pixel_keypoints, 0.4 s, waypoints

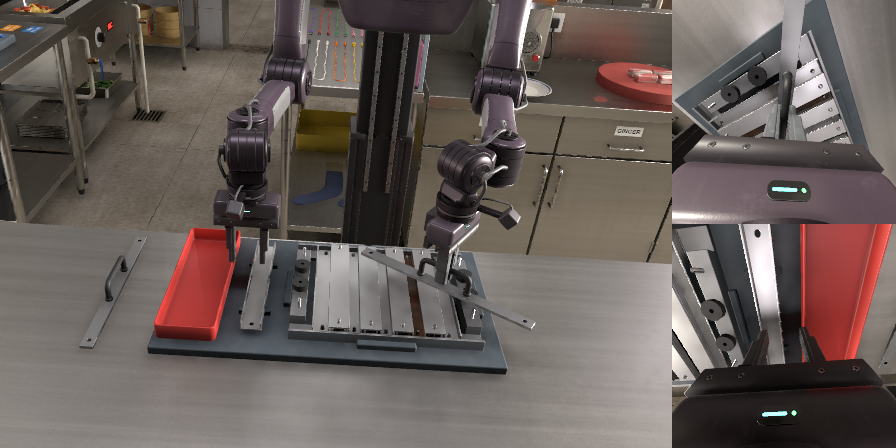R -160 56 1146, -7 85 52, -100 -7 -2, 44. L 186 87 1091, -7 85 52, -58 39 -71, 9. Base. Camera 739, 7 -85 -52

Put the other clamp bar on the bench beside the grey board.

R477462508491548508456546507 L658484524640573528649569517 B500500500
